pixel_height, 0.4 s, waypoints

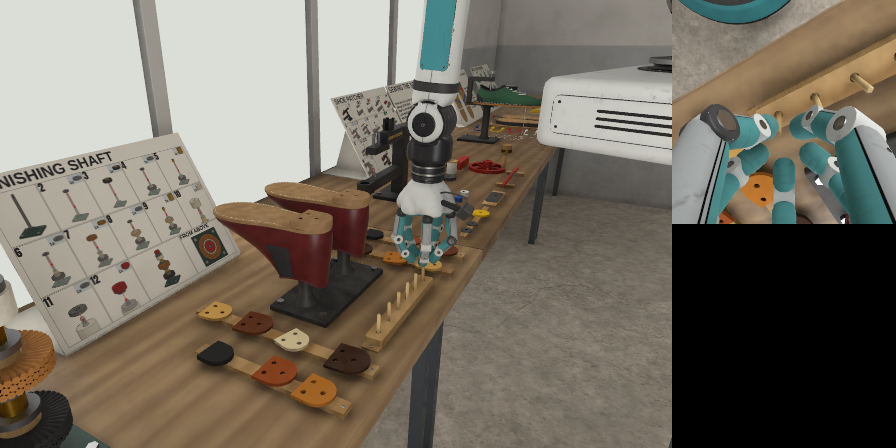R 161 391 819, -1 100 0, -92 -1 39, 25, tips 0 -21 147, 20 -6 147, 12 17 147, -12 17 147, -20 -6 147. Camera 464, 0 37 93, 100 1 0

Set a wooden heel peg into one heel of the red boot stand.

R423264051500500500485t500508500i492503500m495494500r505493500l508503500
